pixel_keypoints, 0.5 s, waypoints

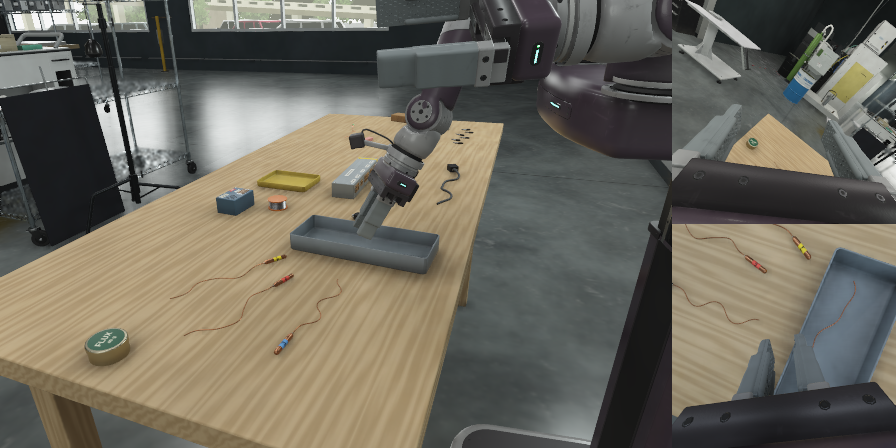R 52 5 848, -47 84 29, -16 -40 90, 26. L 47 -159 397, -99 4 12, 5 -74 67, 94. Base. Camera 431, -2 -91 -41

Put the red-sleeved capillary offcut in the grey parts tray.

R491423514477524484460512472 L699200500 B500500500
